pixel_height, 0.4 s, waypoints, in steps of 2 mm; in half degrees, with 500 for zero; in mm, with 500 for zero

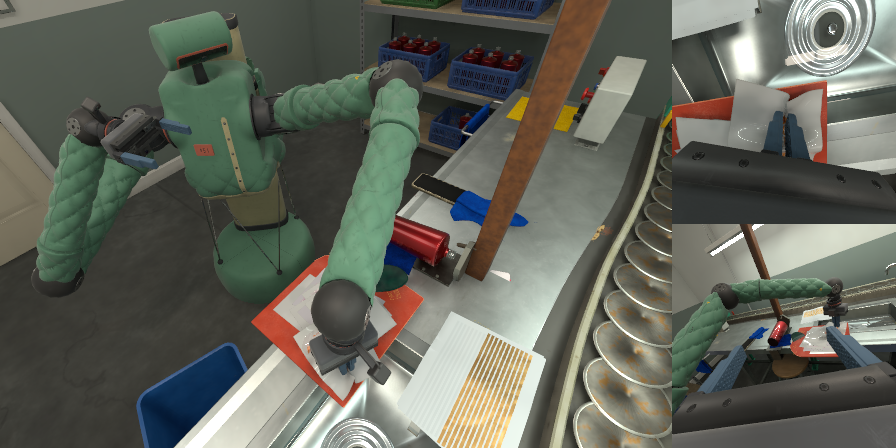R -383 354 613, 95 10 -31, -32 9 -94, 110. L -19 639 248, 0 100 0, -89 0 -45, 6. Camera 1441, -4 71 70, 100 6 0

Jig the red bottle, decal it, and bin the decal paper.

R168145544500500500500 L345365400501500500514
